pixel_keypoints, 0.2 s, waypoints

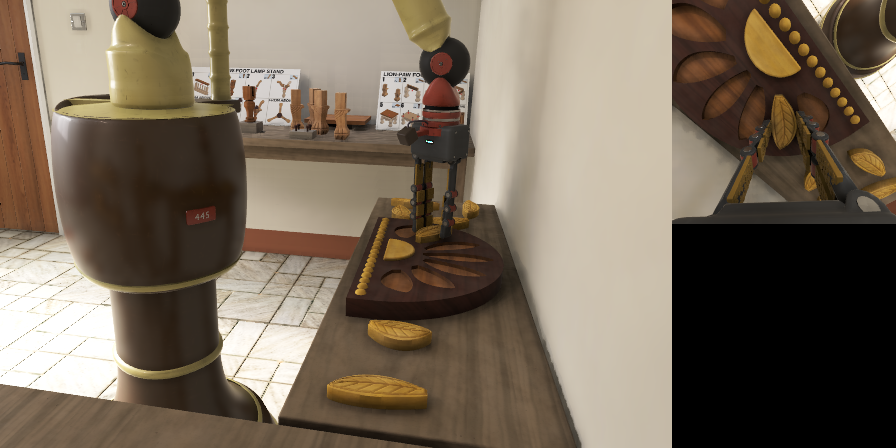R 178 -2 950, 0 95 32, -65 -24 72, 39. Camera 1103, 2 -95 -31

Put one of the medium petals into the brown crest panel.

R601404503611508498582494505
